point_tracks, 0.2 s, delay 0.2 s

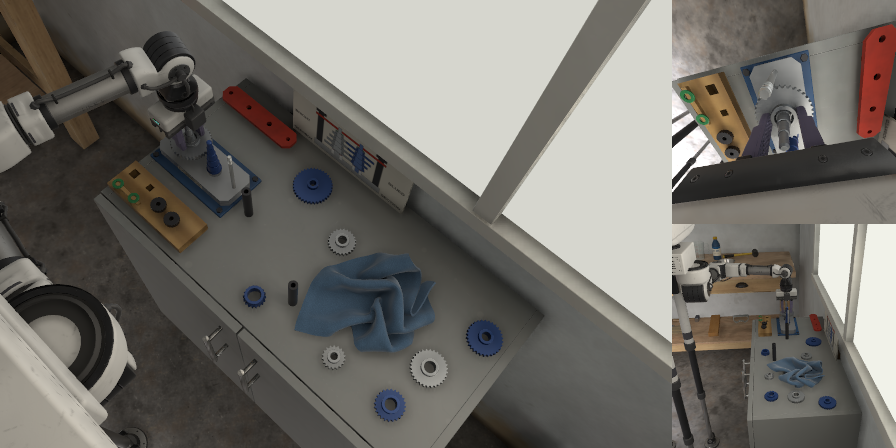R -281 -169 1168, -7 42 90, 67 -66 36, 36. Base. Camera 1081, 7 -44 -90
0: (178.7, 97.1, 1.060)
1: (178.0, 144.1, 1.158)
2: (199.8, 126.6, 1.178)
base: (0.000, 0.000, 0.000)

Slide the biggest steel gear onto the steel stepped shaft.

0: (179.4, 99.8, 1.066)
1: (185.6, 140.7, 1.171)
2: (193.4, 134.4, 1.178)
